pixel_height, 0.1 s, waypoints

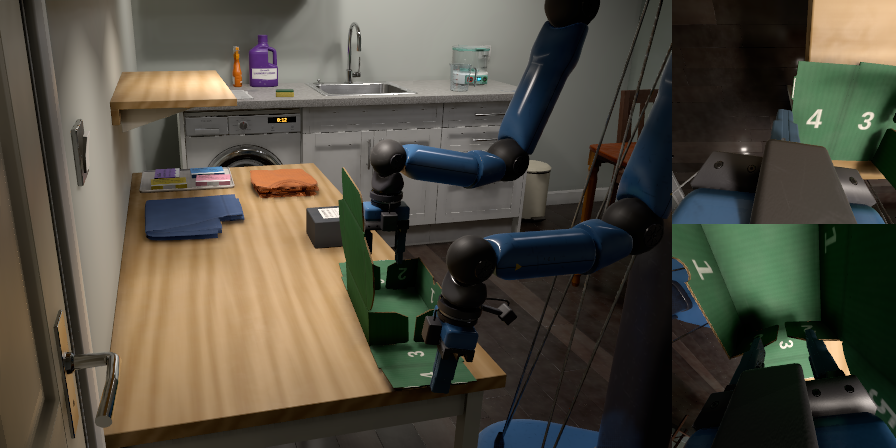R 110 540 1265, -1 100 0, -99 -1 -16, 60. L 180 600 882, -14 99 -2, -7 1 100, 0. Base. Camera 626, 0 34 94, 100 -1 0

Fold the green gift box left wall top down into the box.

R382260077500499499501 L439377033502496509500 B499499500
